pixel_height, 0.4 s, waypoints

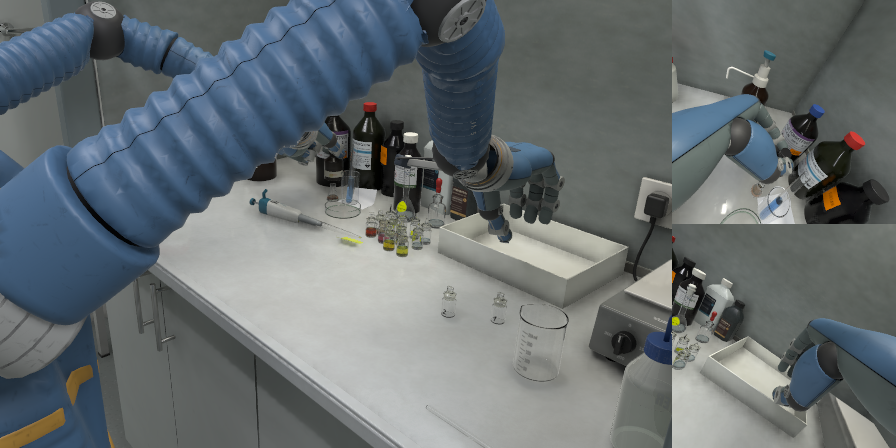R 332 456 1095, 29 91 30, 61 -42 67, 36, tips 26 43 198, 37 105 200, 7 105 200, -22 105 194. L -5 474 1585, 61 57 55, 70 -7 -71, 6, tips 26 -54 197, 29 -99 199, 11 -72 101, -19 -69 90. Camera 595, 0 39 92, 100 -1 0

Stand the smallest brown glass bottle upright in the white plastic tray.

R542185222502501500498t500502500i500500500m500500500r500500500 L318128185500500500494t504481494i503521494m500501500r500500501
